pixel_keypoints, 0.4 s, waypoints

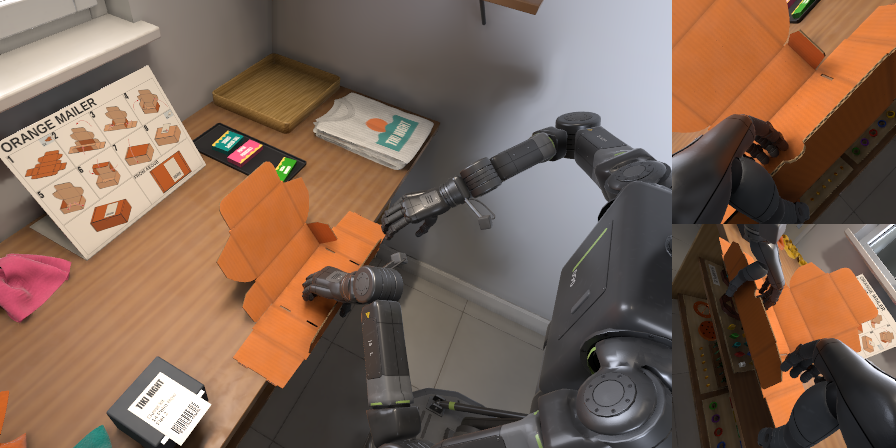R 166 23 1061, -30 56 77, -93 2 -38, 71, tips 15 4 125, 21 90 125, 4 90 125, -13 90 122, -27 91 109. L -14 173 992, -13 66 74, 72 58 -38, 64, tips 15 -6 125, 21 -84 125, 4 -84 125, -12 -81 122, -27 -83 110. Base. Camera 856, 10 -68 -73

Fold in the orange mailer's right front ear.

R584494536577533532548535535i500500500m500500501r500500500l500501500 L499570509507636504479598509t500500500i500498500m500499501r500500500l500500500 B500500500
